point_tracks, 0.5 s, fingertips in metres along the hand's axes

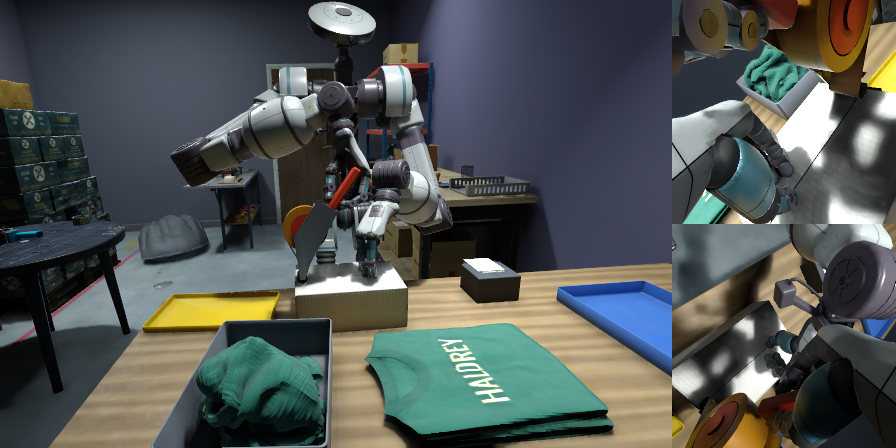R 0 -60 900, -41 84 -35, 84 50 22, 16, tips 21 41 153, 29 78 154, 6 77 153. L 87 111 928, 1 97 24, 38 -23 90, 13, tips 21 -42 153, 30 -75 154, 6 -75 155. Base. Camera 473, -3 -97 -26
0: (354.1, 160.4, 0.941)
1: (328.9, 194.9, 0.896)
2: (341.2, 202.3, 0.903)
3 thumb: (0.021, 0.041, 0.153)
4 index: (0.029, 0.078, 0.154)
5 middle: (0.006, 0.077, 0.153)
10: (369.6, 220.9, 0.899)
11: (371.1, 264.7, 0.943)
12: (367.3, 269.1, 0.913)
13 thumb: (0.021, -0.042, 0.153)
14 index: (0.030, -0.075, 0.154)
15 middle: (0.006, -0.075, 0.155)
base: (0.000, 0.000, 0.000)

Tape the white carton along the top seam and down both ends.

0: (354.1, 160.7, 0.940)
1: (331.6, 196.9, 0.896)
2: (338.6, 201.2, 0.901)
3 thumb: (0.021, 0.069, 0.142)
4 index: (0.029, 0.062, 0.149)
5 middle: (0.007, 0.068, 0.149)
10: (368.7, 217.6, 0.917)
11: (369.2, 262.4, 0.952)
12: (365.0, 265.9, 0.918)
13 thumb: (0.019, -0.038, 0.154)
